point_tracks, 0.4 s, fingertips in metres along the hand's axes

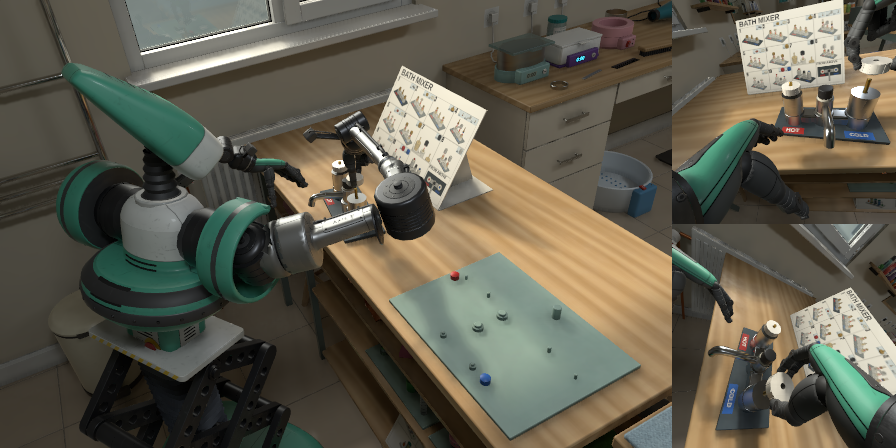R 48 -120 1475, 8 81 58, 10 -59 80, 35, tips 15 22 124, 24 72 125, 6 72 125, -10 42 56, -22 42 51. L -134 -87 1614, 44 86 26, -69 51 -51, 96, tips 15 12 123, 21 -106 124, 4 -106 125, -13 -107 122, -28 -104 102. Base. Camera 927, -10 -81 -58
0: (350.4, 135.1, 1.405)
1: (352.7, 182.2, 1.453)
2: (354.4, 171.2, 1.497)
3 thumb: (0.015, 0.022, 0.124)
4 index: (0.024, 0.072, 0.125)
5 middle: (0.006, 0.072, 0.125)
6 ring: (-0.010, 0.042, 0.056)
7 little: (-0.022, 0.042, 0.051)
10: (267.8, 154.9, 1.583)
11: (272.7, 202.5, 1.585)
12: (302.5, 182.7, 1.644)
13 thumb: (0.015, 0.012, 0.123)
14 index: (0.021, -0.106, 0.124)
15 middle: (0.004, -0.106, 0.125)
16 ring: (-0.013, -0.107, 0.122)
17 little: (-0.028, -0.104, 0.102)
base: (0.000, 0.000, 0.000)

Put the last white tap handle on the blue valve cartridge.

0: (351.0, 135.9, 1.407)
1: (353.5, 181.4, 1.461)
2: (354.6, 173.3, 1.493)
3 thumb: (0.016, 0.039, 0.120)
4 index: (0.023, 0.064, 0.123)
5 middle: (0.006, 0.065, 0.123)
6 ring: (-0.010, 0.043, 0.056)
10: (267.7, 155.0, 1.583)
11: (272.6, 202.6, 1.585)
12: (302.5, 182.7, 1.644)
